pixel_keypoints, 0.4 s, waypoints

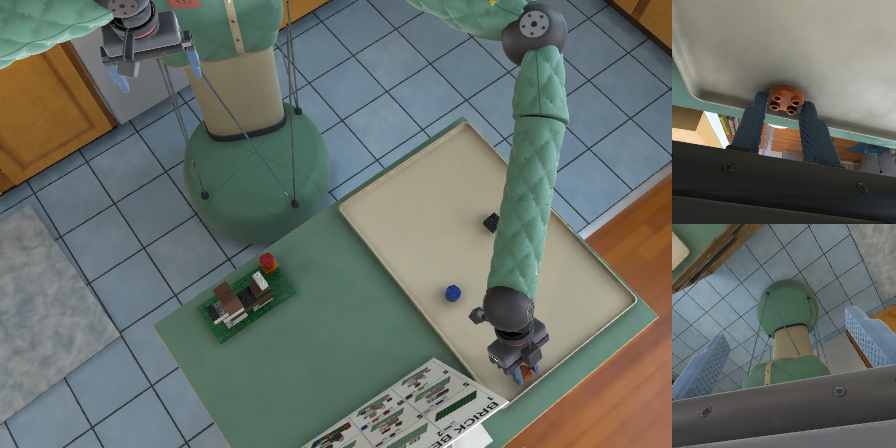R -292 -244 1084, 3 41 91, -97 22 -7, 110. L 375 293 1294, 33 70 63, 79 -57 22, 31. Camera 1335, -3 -40 -91

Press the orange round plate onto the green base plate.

R303207500363268500286291500 L679663495695708495680727496
